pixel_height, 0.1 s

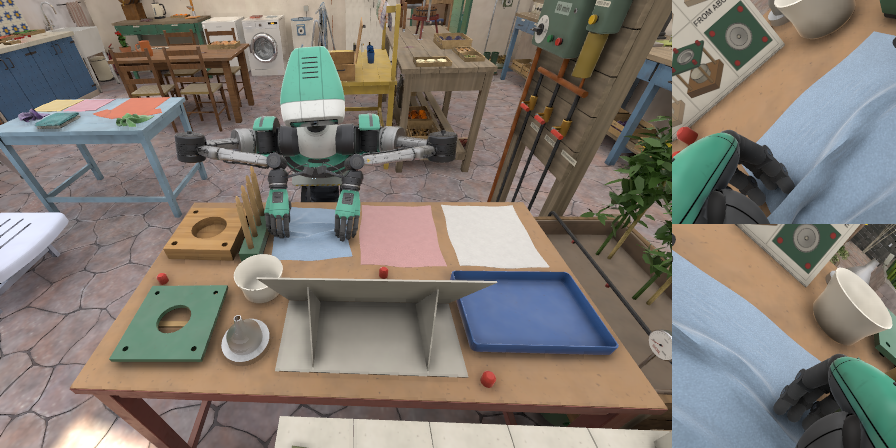R -189 681 810, 1 100 -2, 2 -2 -100, 64, tips 14 -6 125, 21 73 126, 4 75 126, -12 73 122, -27 75 109. L -5 681 796, -6 100 -1, 18 2 98, 62, tips 15 0 125, 21 -70 125, 4 -83 125, -12 -75 122, -28 -77 109. Base. Camera 696, -2 63 77, 100 3 0

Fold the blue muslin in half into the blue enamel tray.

R286229010500500500468t501532500i500483495m500495497r500496500l500496500 L341230012500500500438t505439485i500521492m500517497l500500500 B500500500
